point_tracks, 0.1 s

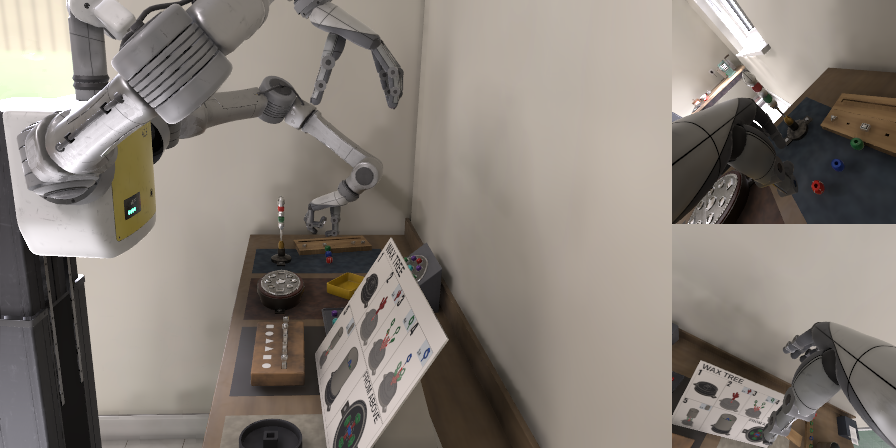R 29 -204 989, -2 95 31, 100 4 -5, 104, tips 9 -10 133, 25 112 135, 7 113 135, -11 113 131. L -43 30 1756, -13 94 33, 97 19 -18, 10, tips 17 -32 122, 18 -70 124, 7 -47 80, -11 -43 71. Base. Camera 1468, 2 -95 -31
0: (355.6, 18.1, 0.952)
1: (314.8, 95.3, 0.992)
2: (391.5, 97.8, 0.986)
3: (0.009, -0.010, 0.133)
4: (0.025, 0.112, 0.135)
5: (0.007, 0.113, 0.135)
6: (-0.011, 0.113, 0.131)
10: (325.1, 193.4, 1.717)
11: (325.1, 234.3, 1.753)
12: (314.9, 232.3, 1.759)
13: (0.017, -0.032, 0.122)
14: (0.018, -0.070, 0.124)
15: (0.007, -0.047, 0.080)
16: (-0.011, -0.043, 0.071)
base: (0.000, 0.000, 0.000)

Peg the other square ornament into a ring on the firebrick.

0: (355.6, 18.0, 0.952)
1: (314.7, 95.2, 0.992)
2: (391.4, 97.7, 0.986)
10: (326.7, 190.2, 1.755)
11: (326.4, 230.2, 1.793)
12: (316.2, 228.6, 1.793)
14: (0.018, -0.069, 0.124)
15: (0.007, -0.047, 0.079)
